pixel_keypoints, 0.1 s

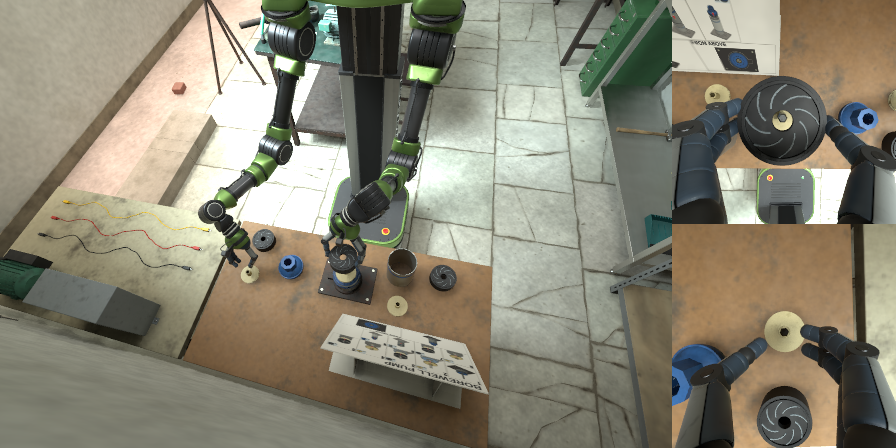R -345 147 1165, 0 78 62, -97 -15 19, 37, tips 0 -27 145, 12 26 146, -12 27 146. L 21 102 977, -4 81 58, -95 -22 24, 82, tips 0 49 145, 12 -50 147, -12 -51 146. Base. Camera 1961, -10 -48 -87

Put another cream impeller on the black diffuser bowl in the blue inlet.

R402523506t500499500i500500500m500501500 L508502502493542501519553504t500466494i500528497m500528497 B500500500
